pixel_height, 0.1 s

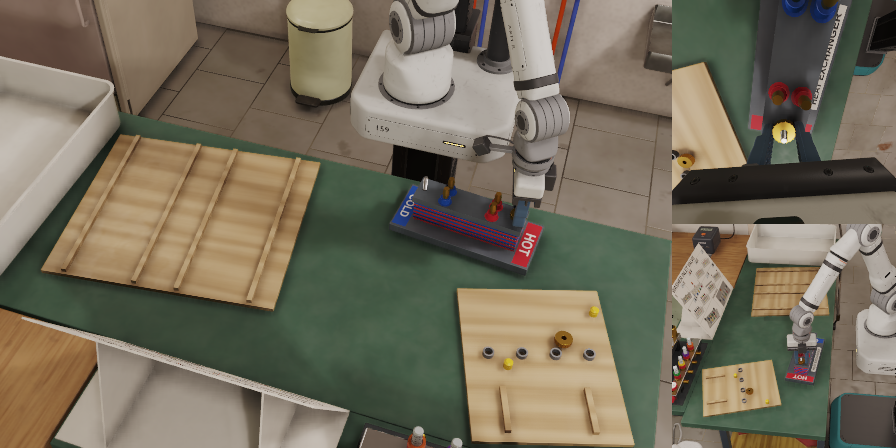R 329 1063 1006, 0 100 0, 17 0 99, 27. Base. Camera 1156, 0 74 68, 100 0 0

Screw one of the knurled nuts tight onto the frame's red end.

R518213093500502500515 B500500500
